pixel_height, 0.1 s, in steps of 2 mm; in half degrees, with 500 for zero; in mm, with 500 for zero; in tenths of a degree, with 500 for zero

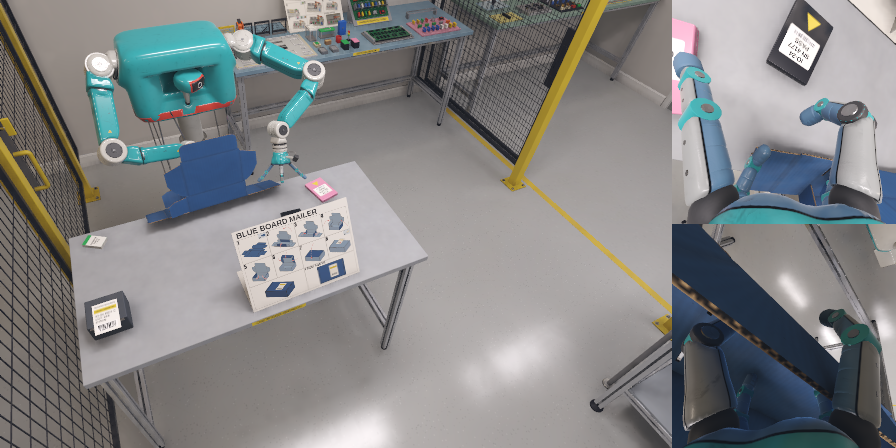R -504 1330 1354, 23 86 -45, 87 2 49, 99, tips 0 -57 123, 56 0 124, 0 55 123, -57 0 124. L -161 1229 1365, 8 89 -45, 9 -46 -88, 47, tips 0 30 111, 94 0 110, 0 -30 111, -95 0 110. Base. Camera 2185, 4 74 68, 100 -5 0

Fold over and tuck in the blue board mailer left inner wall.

R203199422502500503501t500504501i500500500m500504501r504500501 L272186476502511501500i502500498m500500501r498500498 B500500500
